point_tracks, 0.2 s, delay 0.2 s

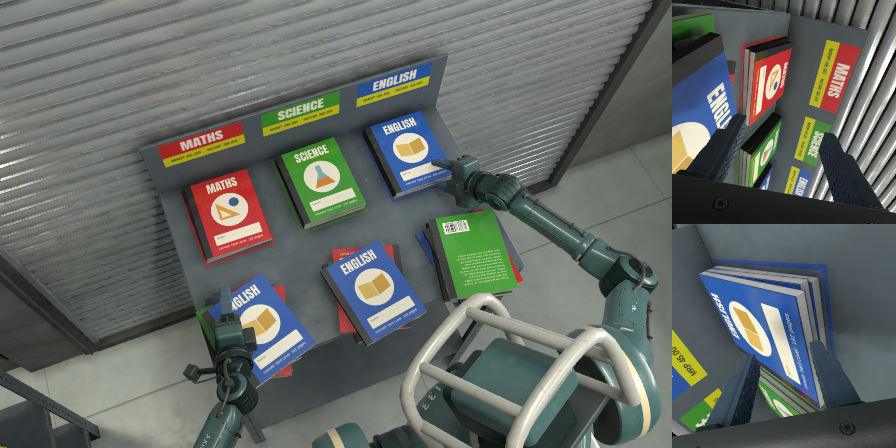R 244 -119 1583, -53 -26 81, 21 88 42, 46. L -216 162 1342, -20 -68 71, -5 -71 -70, 66. Base. Camera 2302, 2 -45 -90
0: (473.7, 183.5, 1.486)
1: (436.3, 159.9, 1.569)
2: (440.2, 185.5, 1.597)
10: (232.5, 352.6, 1.257)
11: (223.7, 290.0, 1.312)
12: (230.6, 317.0, 1.372)
base: (0.000, 0.000, 0.000)

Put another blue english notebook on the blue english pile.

0: (472.1, 180.7, 1.489)
1: (434.8, 157.4, 1.572)
2: (438.7, 182.9, 1.600)
10: (232.4, 352.5, 1.257)
11: (223.6, 289.9, 1.312)
12: (230.5, 316.9, 1.372)
